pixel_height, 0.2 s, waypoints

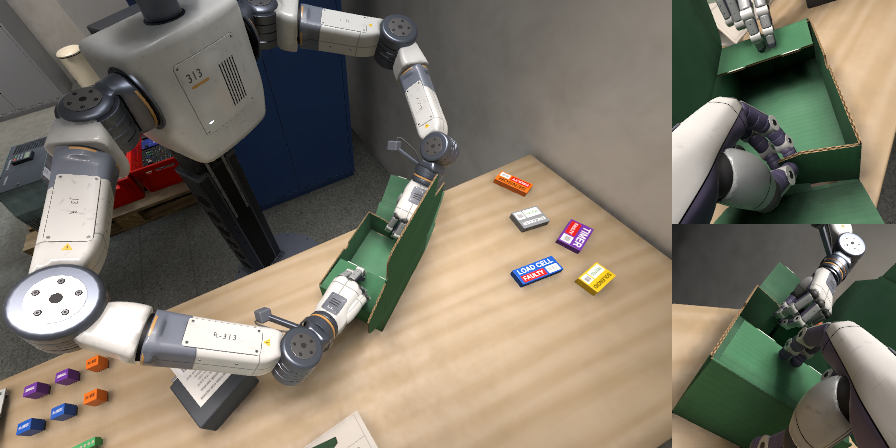R -39 650 290, 23 91 36, 47 -42 77, 78, tips 15 0 124, 23 93 126, 7 94 126, -10 40 66, -22 39 60. L 78 668 486, -32 95 4, 34 7 94, 0, tips 17 -46 121, 23 -57 122, 4 -59 122, -9 -31 79, -19 -32 73. Base. Camera 726, -8 79 60, 99 11 0

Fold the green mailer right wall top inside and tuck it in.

R350295075497502497476t500513500i500489500m500488500r500500500l500500500 L392226051502500501500t503477487i498511495m501510495r500499502l501500500 B500500500
